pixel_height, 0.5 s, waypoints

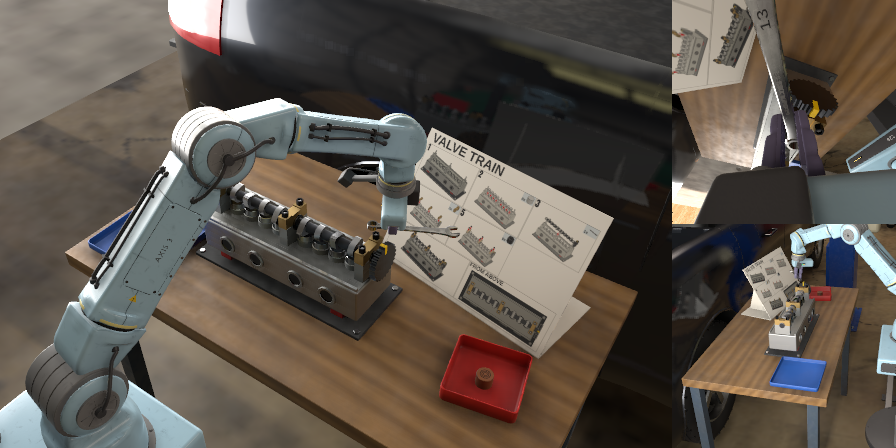R 105 808 973, 1 100 10, -10 10 -99, 12. Base. Camera 1030, 0 64 77, 100 0 0

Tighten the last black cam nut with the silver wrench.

R374246214507620503489 B500500500
